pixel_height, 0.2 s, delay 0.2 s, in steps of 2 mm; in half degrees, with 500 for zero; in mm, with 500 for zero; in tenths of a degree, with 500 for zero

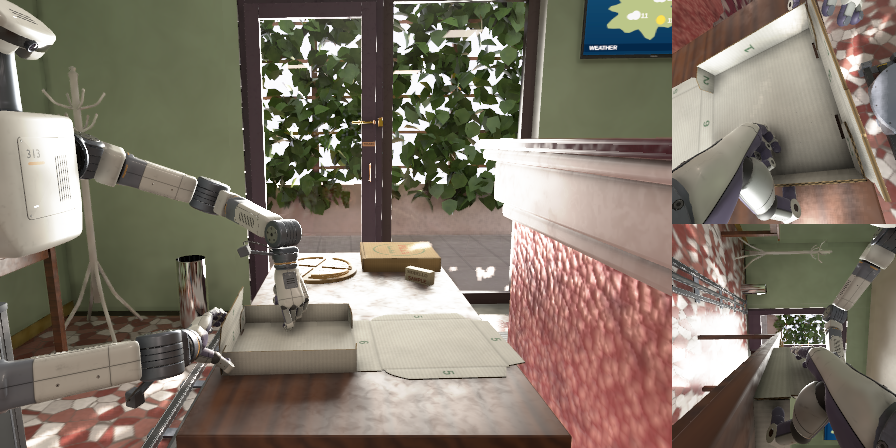R -227 424 870, 60 57 57, -50 -29 82, 96, tips 17 15 107, 24 129 111, 4 130 118, -14 120 115, -32 105 99. L -143 448 1099, -18 90 40, -38 -44 82, 29, tips 16 -16 107, 16 -78 108, 6 -44 74, -10 -40 66, -21 -39 60. Base. Camera 1282, 0 18 98, 100 1 0

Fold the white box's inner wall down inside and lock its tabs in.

R234352428498522513499t499502499i500502498m500502499r499503499l499500500 L280323412510496505503t500501500i500492501m500500500r500500499l500500500 B500500500
